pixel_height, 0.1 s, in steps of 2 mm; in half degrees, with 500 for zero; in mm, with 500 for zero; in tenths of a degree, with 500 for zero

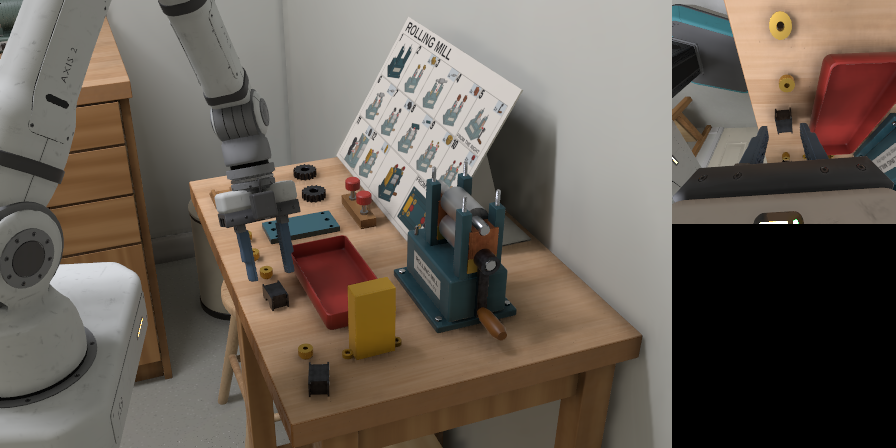R -113 653 1023, 16 91 -39, 92 0 39, 45. Base. Camera 1551, -1 49 87, 100 3 0

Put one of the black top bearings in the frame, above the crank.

R270274444 B500500500
